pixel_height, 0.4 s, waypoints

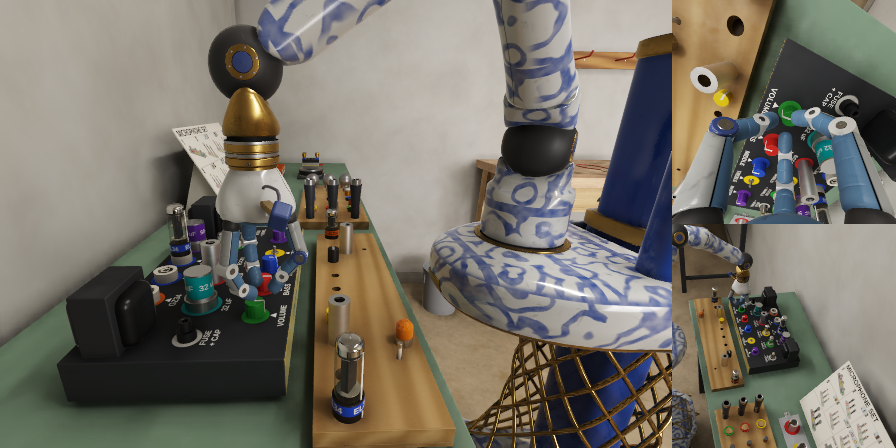R -92 211 383, 0 100 0, -100 0 5, 20, tips 0 -16 144, 16 9 145, -17 12 146. Base. Camera 318, 0 32 95, 100 -1 0

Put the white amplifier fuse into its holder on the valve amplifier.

R315257150500492499506t500495502i502501502m498499501 B500500500
